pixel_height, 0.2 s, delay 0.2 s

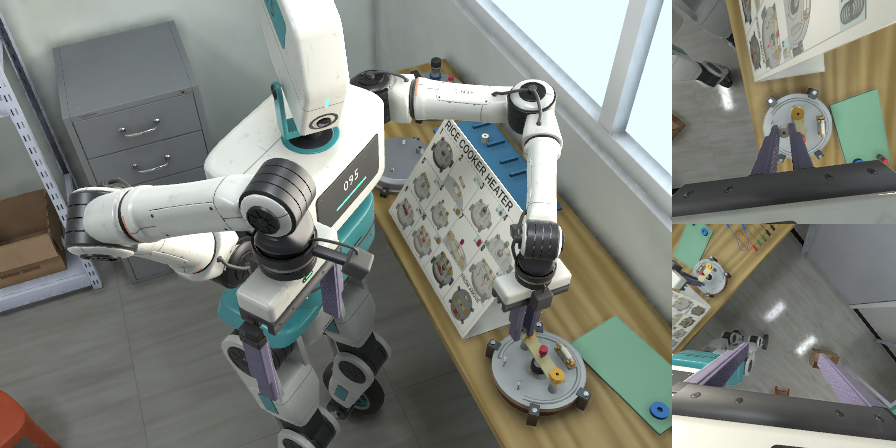R -87 749 507, 0 100 0, -54 0 -84, 128. L 287 1161 806, 0 100 0, 94 0 33, 18. Base. Camera 1299, -4 72 69, 100 6 0

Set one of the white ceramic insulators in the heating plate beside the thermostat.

L506348098500500500496
